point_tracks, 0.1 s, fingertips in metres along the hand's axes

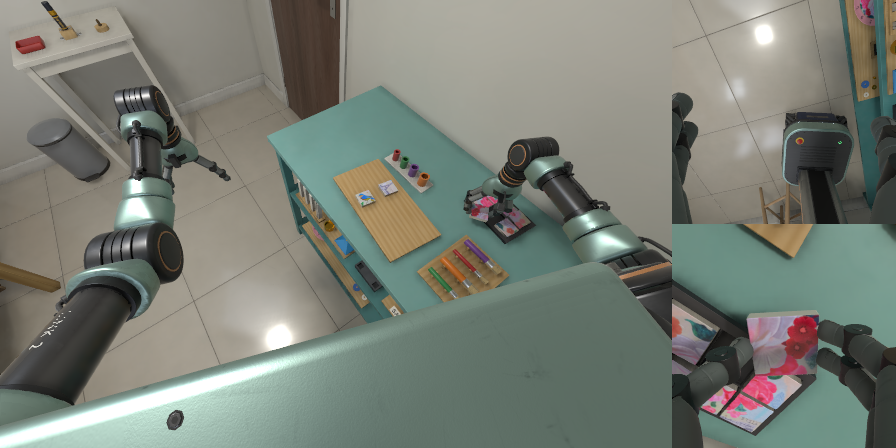R 438 -41 784, 0 50 87, -93 -31 18, 46, tips 0 -31 145, 12 31 147, -12 31 146. L -381 -116 718, 0 50 87, 97 -22 13, 126, tips 0 75 145, 12 -74 147, -12 -74 147. Base. Camera 727, 0 -50 -87
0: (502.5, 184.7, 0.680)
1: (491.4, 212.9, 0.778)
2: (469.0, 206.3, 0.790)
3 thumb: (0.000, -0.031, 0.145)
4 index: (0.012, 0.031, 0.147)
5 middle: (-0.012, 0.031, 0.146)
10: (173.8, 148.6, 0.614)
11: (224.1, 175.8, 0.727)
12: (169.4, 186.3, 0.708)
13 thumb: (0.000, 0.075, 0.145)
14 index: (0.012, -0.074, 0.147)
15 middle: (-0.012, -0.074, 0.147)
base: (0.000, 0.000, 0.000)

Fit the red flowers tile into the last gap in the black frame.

0: (512.3, 184.0, 0.687)
1: (497.2, 208.3, 0.792)
2: (480.7, 208.6, 0.792)
3 thumb: (0.000, -0.023, 0.143)
4 index: (0.012, 0.025, 0.145)
5 middle: (-0.012, 0.025, 0.145)
10: (173.7, 148.6, 0.614)
11: (224.1, 175.8, 0.727)
12: (169.4, 186.3, 0.709)
